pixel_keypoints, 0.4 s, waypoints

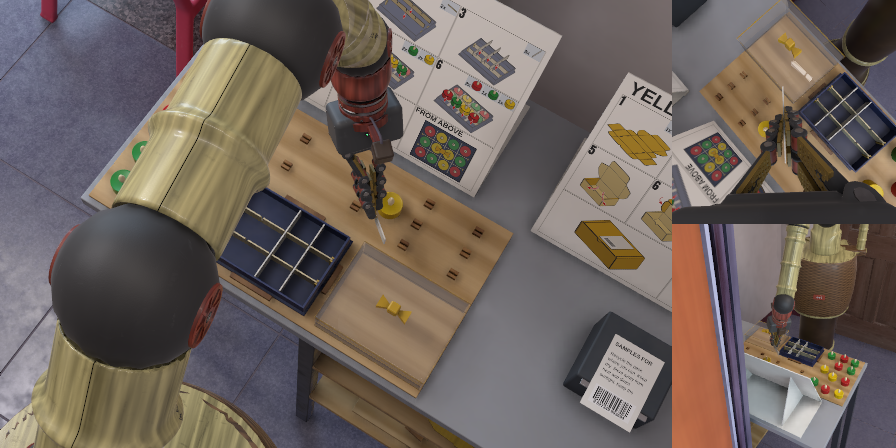R 51 -36 1352, 9 66 74, -95 29 -14, 1. Camera 1347, 5 -37 -93

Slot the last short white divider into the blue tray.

R473377495471471493460469495
